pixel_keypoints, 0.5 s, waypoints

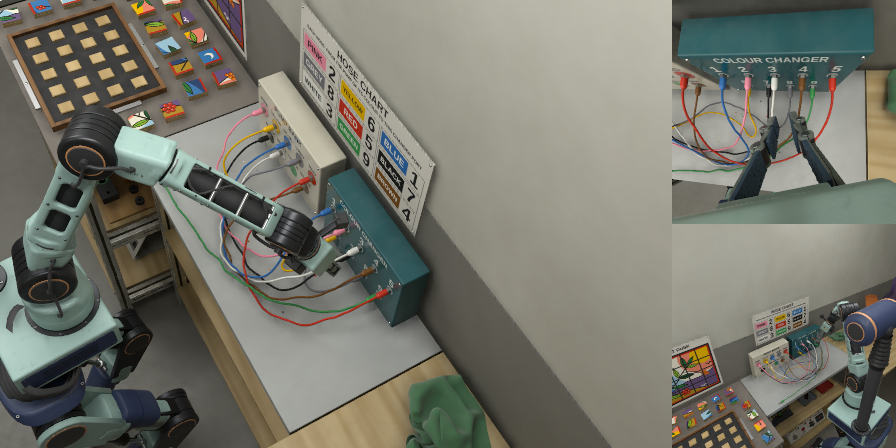R -17 84 1578, 23 26 94, 73 59 -34, 21. Base. Camera 1543, 6 -56 -83

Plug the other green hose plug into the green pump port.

R415474532417486531436496535 B500500500
